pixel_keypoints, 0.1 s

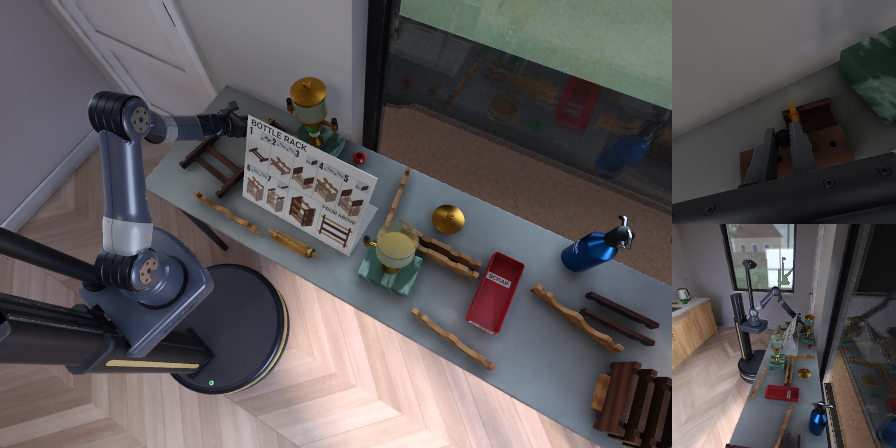R -296 -370 1293, 54 -32 78, 76 59 -28, 16. Base. Camera 1934, -4 -38 -92

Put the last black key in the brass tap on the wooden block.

R394354501418347499422350503 B500500500
